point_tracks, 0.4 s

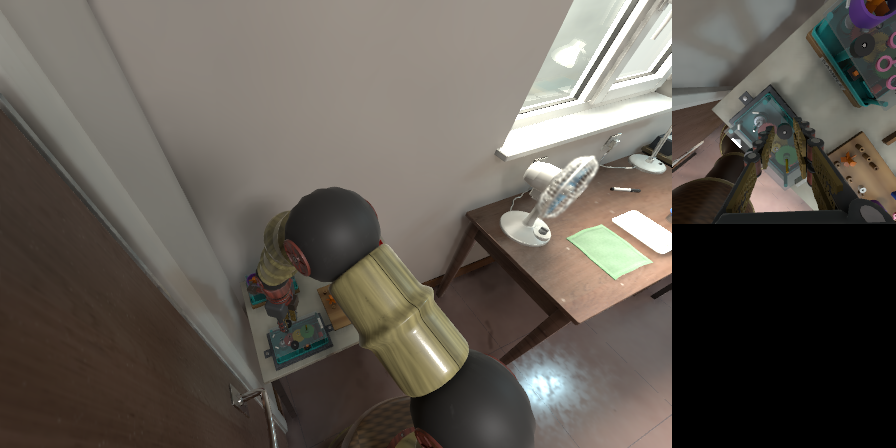R -152 307 918, 0 67 74, 24 -72 65, 31. Camera 977, 0 -67 -74
0: (281.0, 302.9, 0.829)
1: (283.4, 328.8, 0.901)
2: (289.1, 313.6, 0.934)

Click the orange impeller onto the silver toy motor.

0: (281.1, 300.0, 0.823)
1: (283.5, 326.3, 0.895)
2: (289.3, 311.0, 0.928)
